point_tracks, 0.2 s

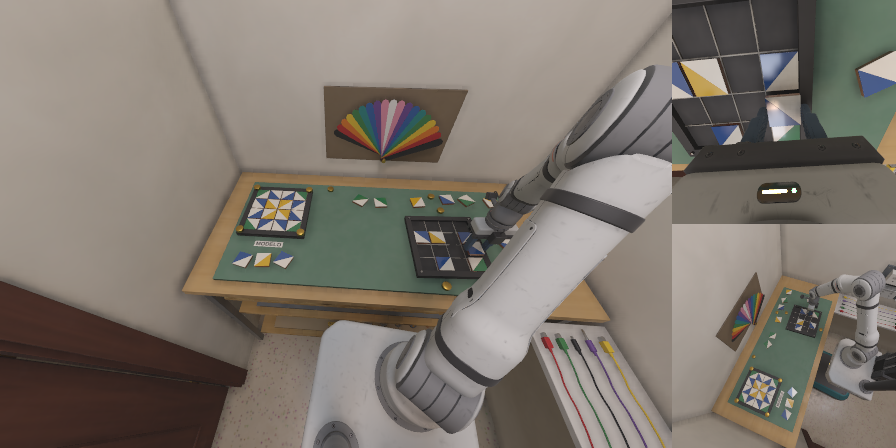R 457 73 730, 0 62 78, 100 1 -2, 47. Base. Camera 672, 0 -62 -78
0: (495.7, 222.2, 0.636)
1: (464.8, 245.2, 0.730)
2: (485.5, 245.5, 0.729)
base: (0.000, 0.000, 0.000)

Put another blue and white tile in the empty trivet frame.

0: (495.2, 222.7, 0.638)
1: (466.0, 245.6, 0.732)
2: (483.6, 245.8, 0.731)
